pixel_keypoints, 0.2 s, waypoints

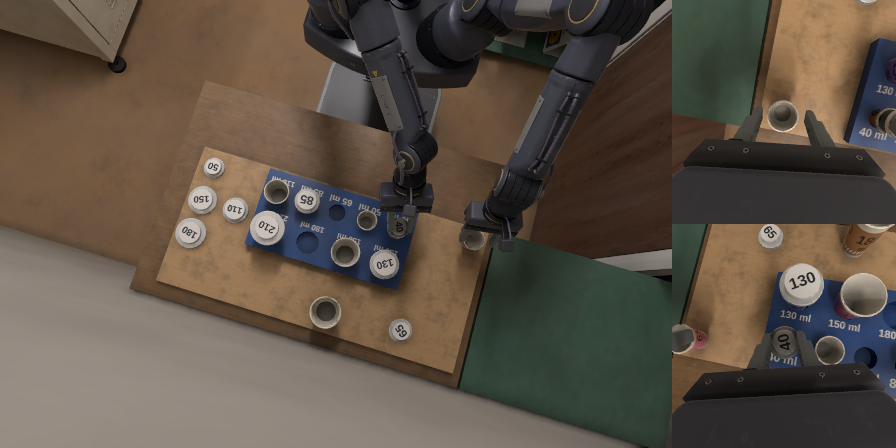R 149 5 1037, -3 65 76, -100 -3 -1, 35. L 331 35 1040, -6 48 88, -99 -17 2, 60. Base. Camera 1119, 0 -15 -99

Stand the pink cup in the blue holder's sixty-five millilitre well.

R569447500572501500552501500 L659482505625517504655524504 B500500500
